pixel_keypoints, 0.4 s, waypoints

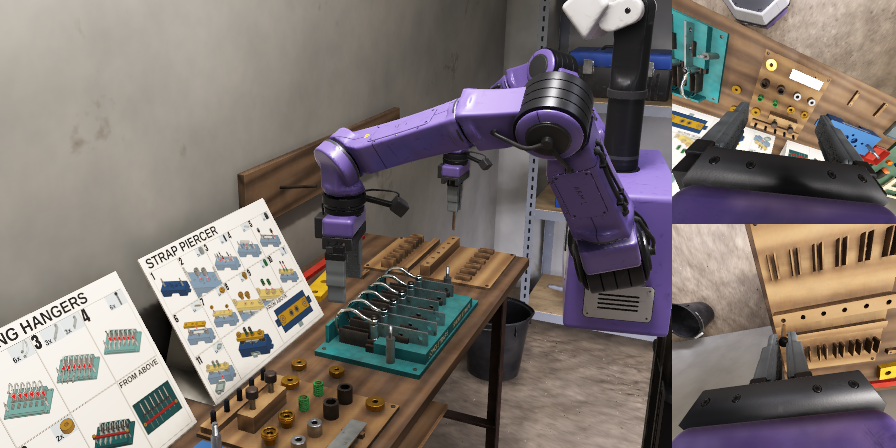R 322 -49 2103, 1 94 33, -45 30 -84, 13. L 15 95 1265, 2 95 32, -26 31 -91, 94. Base. Camera 759, -2 -95 -32

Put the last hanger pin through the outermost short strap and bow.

R612393456611458456608461458 L507481500 B500500500
